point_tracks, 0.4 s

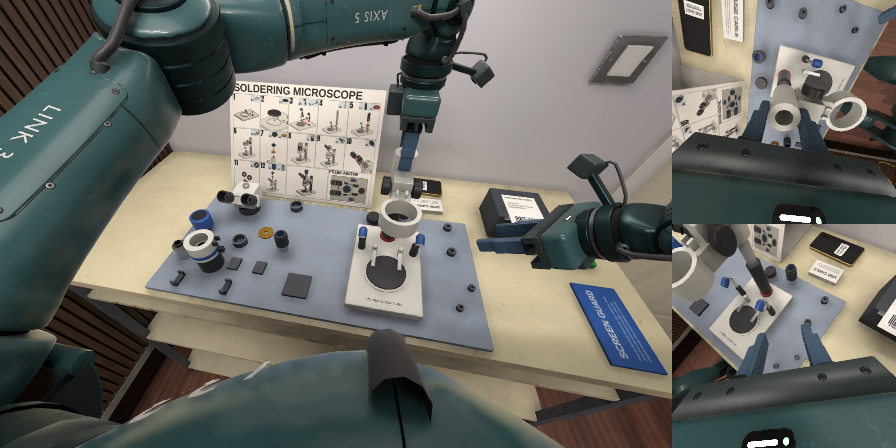R 269 22 432, -42 9 90, 81 -43 41, 47. L 124 -121 459, -1 69 72, -18 71 -68, 40. Base. Head 10 46. Camera 1342, 0 -70 -72
0: (587.9, 232.5, 0.323)
1: (483.3, 245.5, 0.418)
2: (505.1, 227.6, 0.445)
10: (420.7, 82.7, 0.373)
11: (404.2, 164.7, 0.439)
12: (404.0, 147.1, 0.480)
base: (0.000, 0.000, 0.000)
head: (0.173, 0.802)

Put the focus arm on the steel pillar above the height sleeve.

0: (588.0, 232.8, 0.323)
1: (483.3, 245.7, 0.417)
2: (505.1, 227.8, 0.445)
10: (419.6, 87.6, 0.378)
11: (403.5, 161.9, 0.457)
12: (403.4, 156.1, 0.470)
head: (0.171, 0.801)
